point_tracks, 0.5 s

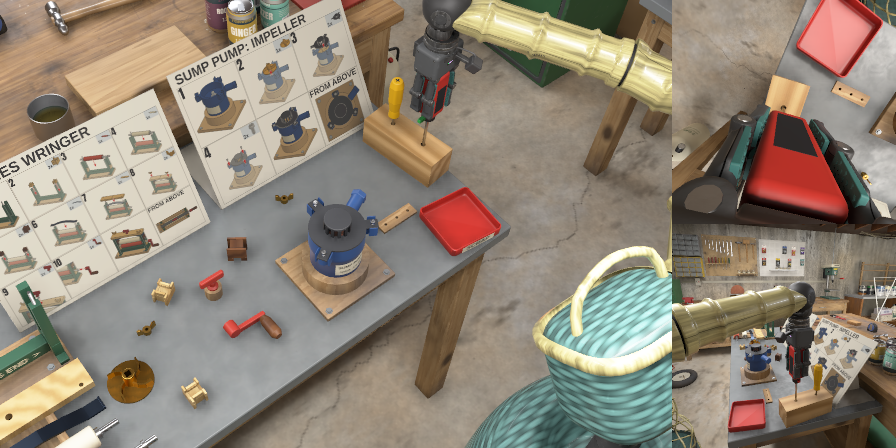R 189 -247 1640, -3 60 80, -69 57 -45, 42. Base. Camera 1371, 3 -59 -80
0: (437.8, 52.7, 1.545)
1: (439.8, 91.2, 1.654)
2: (420.0, 106.6, 1.627)
base: (0.000, 0.000, 0.000)

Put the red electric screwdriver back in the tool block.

0: (434.7, 71.3, 1.583)
1: (435.3, 108.9, 1.690)
2: (419.0, 121.7, 1.667)
